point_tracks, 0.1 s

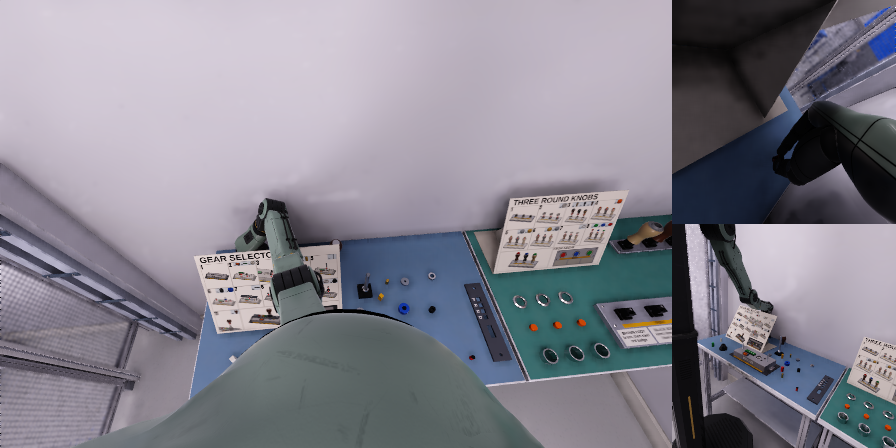R -294 121 1036, 1 41 91, -88 43 -18, 0, tips 19 42 148, 22 68 150, 8 52 80, -13 49 72. Base. Camera 1813, 0 -58 -82
0: (247.3, 244.6, 0.927)
1: (259.4, 254.0, 1.038)
2: (254.5, 256.4, 1.034)
3: (0.019, 0.042, 0.148)
4: (0.022, 0.068, 0.150)
5: (0.008, 0.052, 0.080)
6: (-0.013, 0.049, 0.072)
base: (0.000, 0.000, 0.000)

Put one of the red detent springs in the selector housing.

0: (234.0, 245.7, 0.910)
1: (249.3, 253.8, 1.022)
2: (244.5, 256.7, 1.019)
3: (0.021, 0.053, 0.145)
4: (0.024, 0.055, 0.146)
5: (0.008, 0.052, 0.077)
6: (-0.013, 0.050, 0.070)
